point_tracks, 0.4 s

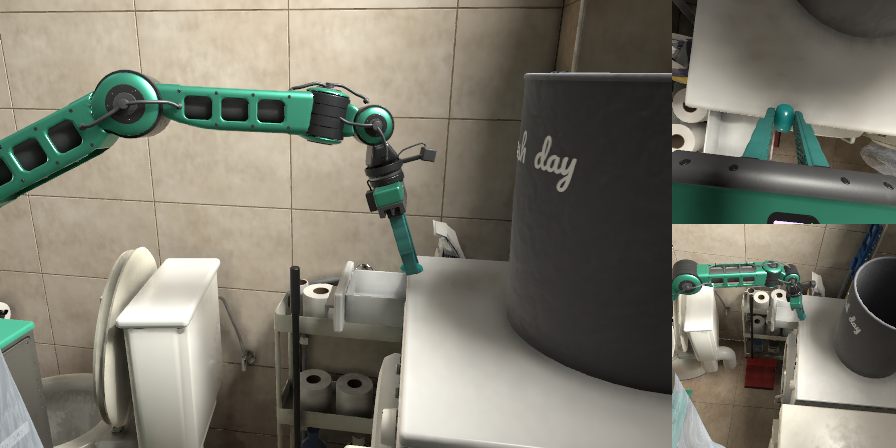R 144 77 940, 30 93 23, -15 28 -95, 29. Camera 1238, 1 -96 -29
0: (393.5, 204.5, 0.912)
1: (410.3, 258.6, 0.963)
2: (410.1, 267.9, 0.916)

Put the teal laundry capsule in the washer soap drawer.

0: (370.9, 201.6, 0.987)
1: (387.9, 252.1, 1.036)
2: (386.7, 259.9, 0.992)
